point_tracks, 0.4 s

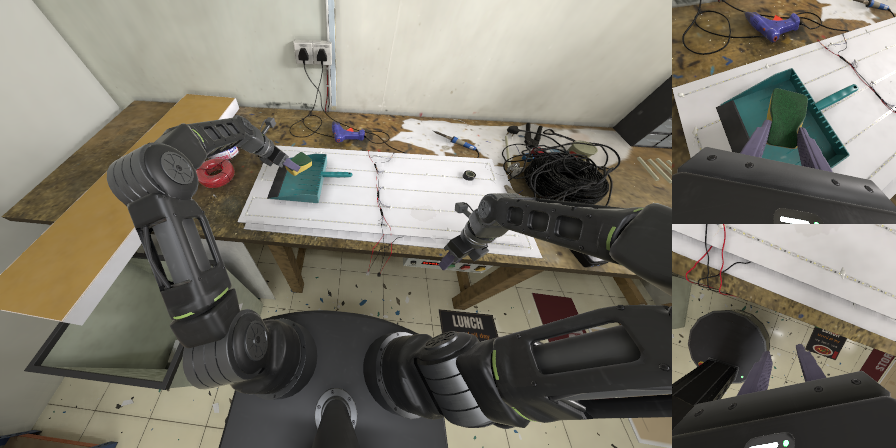R 350 116 689, 1 56 83, 89 -39 25, 42. L -172 -233 877, 41 12 90, 69 60 -40, 45. Camera 1522, 0 -55 -83
0: (467.8, 241.4, 0.590)
1: (441.2, 265.0, 0.681)
2: (456.5, 256.3, 0.697)
10: (270.6, 150.8, 0.769)
11: (296.3, 167.6, 0.865)
12: (286.1, 159.4, 0.890)

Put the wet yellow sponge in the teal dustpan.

0: (467.7, 241.3, 0.590)
1: (441.1, 264.9, 0.681)
2: (456.4, 256.2, 0.697)
10: (274.1, 163.2, 0.823)
11: (297.8, 177.6, 0.919)
12: (288.3, 169.8, 0.944)
